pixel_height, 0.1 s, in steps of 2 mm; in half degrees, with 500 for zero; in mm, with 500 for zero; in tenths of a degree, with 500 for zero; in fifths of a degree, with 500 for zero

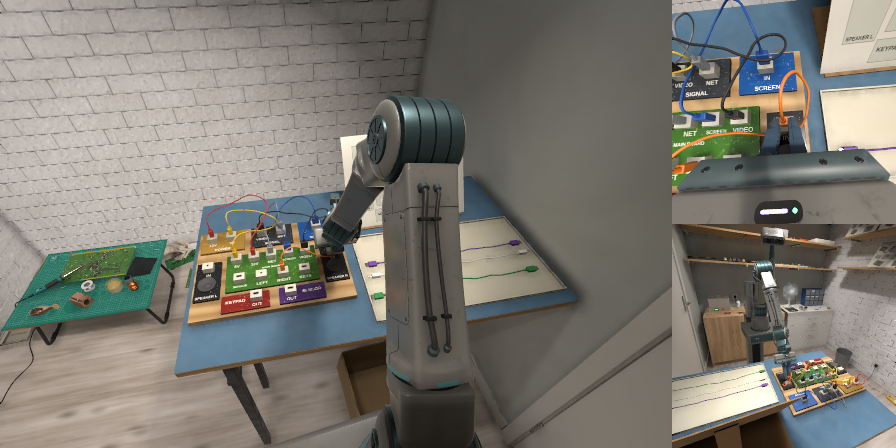R -13 671 646, -11 83 55, 98 0 20, 11. Base. Head -16 43. Camera 1550, 0 68 73, 100 0 0

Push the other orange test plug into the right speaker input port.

R331243437500500500489 B500500500
